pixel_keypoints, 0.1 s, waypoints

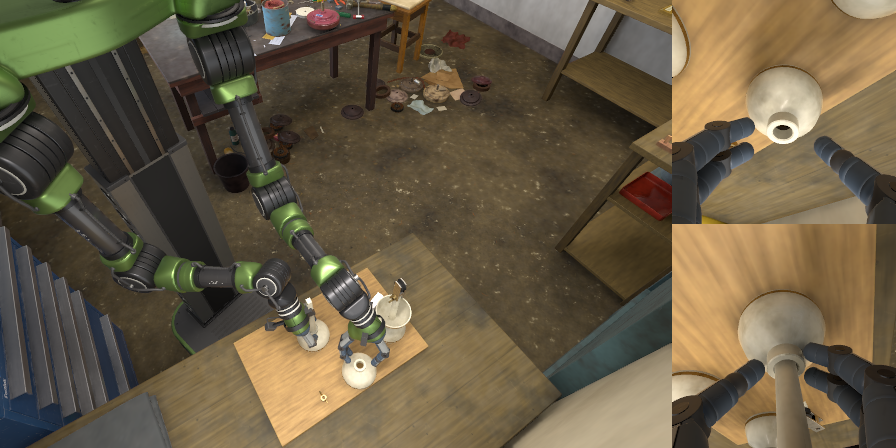R -67 287 1053, 27 46 84, -32 -79 53, 32, tips 0 -25 145, 12 24 146, -12 24 146. L 66 343 983, -7 81 58, 97 19 -15, 50, tips 0 34 146, 12 -33 147, -12 -32 147. Base. Camera 1890, -1 -60 -80

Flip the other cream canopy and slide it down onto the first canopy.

R456635487477670483469635493t500490500i500509500m500509500 L529659512539709511509699511t500501500i500500500m500500500 B500500500
